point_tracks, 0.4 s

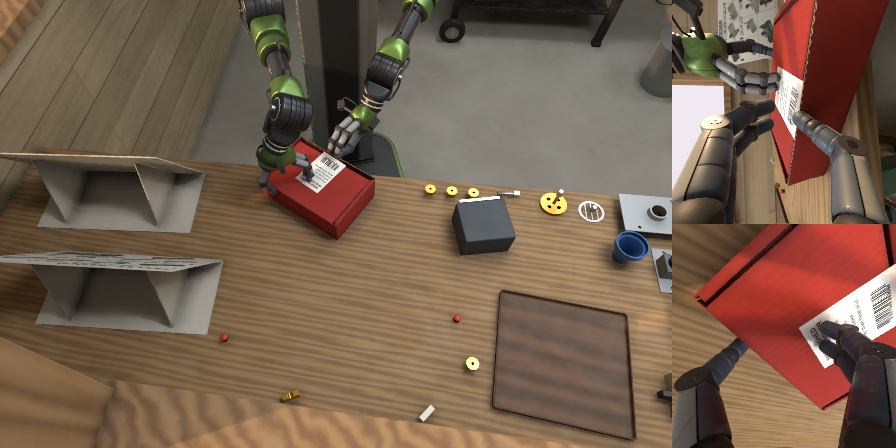R -118 -106 1198, 19 46 87, 91 -42 3, 78, tips 0 -48 146, 12 47 146, -12 47 146. L 3 -189 1230, -60 79 -13, 21 31 93, 19, tips 0 18 145, 12 -18 147, -12 -18 147. Base. Camera 1057, -4 -51 -86
0: (274.6, 153.7, 1.093)
1: (271.2, 189.3, 1.196)
2: (306.2, 173.2, 1.199)
3: (0.000, -0.048, 0.146)
4: (0.012, 0.047, 0.146)
5: (-0.012, 0.047, 0.146)
10: (363.3, 115.7, 1.245)
11: (337.6, 153.9, 1.248)
12: (334.6, 147.1, 1.212)
13: (0.000, 0.018, 0.145)
14: (0.012, -0.018, 0.147)
15: (-0.012, -0.018, 0.147)
base: (0.000, 0.000, 0.000)

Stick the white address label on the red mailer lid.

0: (276.2, 154.8, 1.101)
1: (273.8, 188.8, 1.204)
2: (303.5, 175.8, 1.208)
3: (0.000, -0.040, 0.146)
4: (0.012, 0.035, 0.147)
5: (-0.012, 0.034, 0.147)
10: (362.4, 115.5, 1.238)
11: (336.6, 154.0, 1.241)
12: (333.4, 146.9, 1.203)
13: (0.000, 0.019, 0.146)
